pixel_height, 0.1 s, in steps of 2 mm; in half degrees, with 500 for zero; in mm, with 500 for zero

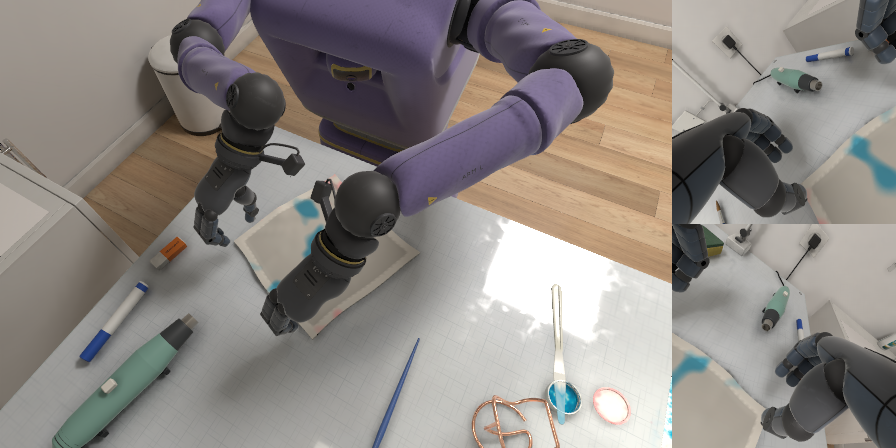R -182 534 341, 1 100 0, -77 1 -64, 37, tips 17 14 105, 26 67 107, 7 67 107. L -69 537 207, 0 100 1, 78 -1 63, 37, tips 17 -14 105, 26 -67 106, 7 -67 106. Camera 1366, -4 84 54, 100 5 0

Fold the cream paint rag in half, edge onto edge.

R236225413499500501500t500500500i500500501m500500501 L304307411500500500501t500500500i500499500m500499500
